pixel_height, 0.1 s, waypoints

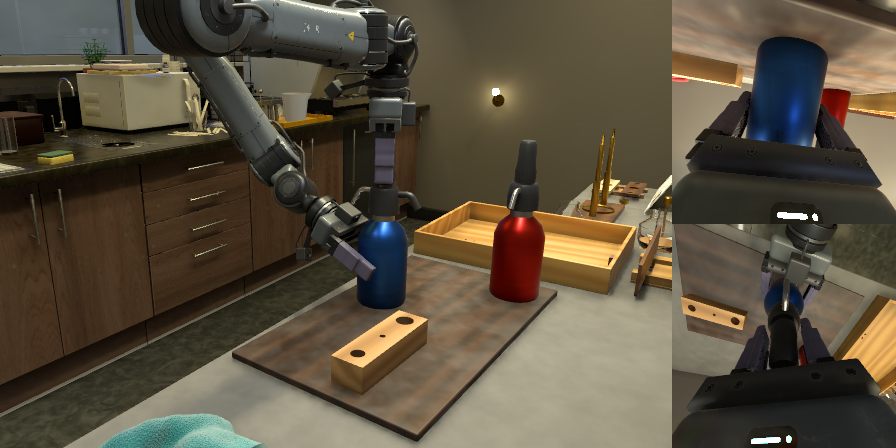R 81 192 921, 0 100 0, 12 0 99, 46. L 79 350 923, 73 47 -50, 57 0 82, 86. Base. Camera 432, 0 29 96, 100 0 0

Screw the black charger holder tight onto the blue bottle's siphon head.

R384171240500393500500 L380261082500500500492 B500500500
